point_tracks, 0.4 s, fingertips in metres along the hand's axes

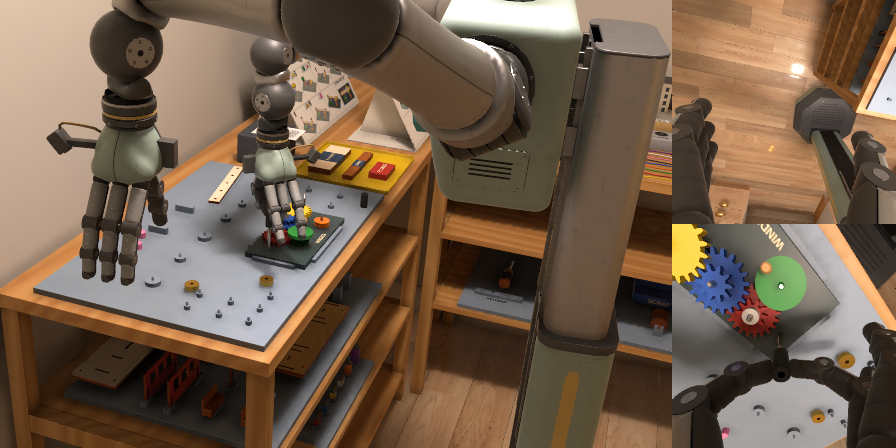R -123 -11 1655, -5 91 41, 52 37 -77, 10, tips 0 -17 128, 23 79 144, 0 11 130, -23 84 143. L -238 18 1041, -6 90 43, 21 -41 89, 126, tips 0 76 145, 23 -74 147, 0 -74 147, -23 -74 147. Base. Camera 806, 6 -90 -43
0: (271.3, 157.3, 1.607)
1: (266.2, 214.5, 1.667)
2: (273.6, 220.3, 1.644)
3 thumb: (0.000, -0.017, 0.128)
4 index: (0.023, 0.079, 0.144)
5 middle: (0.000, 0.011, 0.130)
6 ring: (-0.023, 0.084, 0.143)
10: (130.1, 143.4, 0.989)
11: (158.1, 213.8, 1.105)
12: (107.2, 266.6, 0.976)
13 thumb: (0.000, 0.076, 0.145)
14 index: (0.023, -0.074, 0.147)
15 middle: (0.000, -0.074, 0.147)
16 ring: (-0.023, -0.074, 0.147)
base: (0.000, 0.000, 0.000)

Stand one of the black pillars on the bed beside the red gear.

0: (271.2, 160.2, 1.610)
1: (267.4, 218.1, 1.667)
2: (272.3, 222.0, 1.651)
3 thumb: (0.000, -0.013, 0.126)
4 index: (0.023, 0.078, 0.145)
5 middle: (0.000, 0.003, 0.127)
6 ring: (-0.023, 0.089, 0.140)
10: (130.1, 143.3, 0.989)
11: (158.2, 213.7, 1.106)
12: (107.3, 266.4, 0.976)
